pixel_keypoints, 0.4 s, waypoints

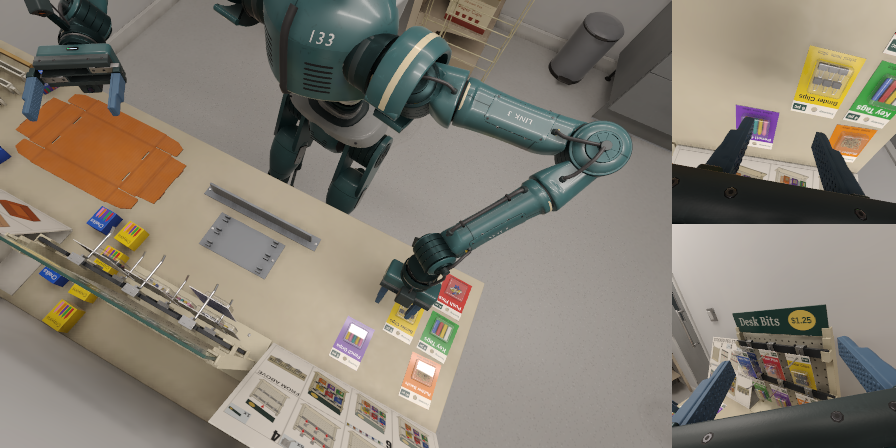R -420 -184 550, 17 90 -39, -98 12 -16, 110. L 132 185 782, -22 63 75, 87 47 -13, 63. Base. Camera 878, 9 -40 -91

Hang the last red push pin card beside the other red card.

R247248500 L628586555626611577593584577
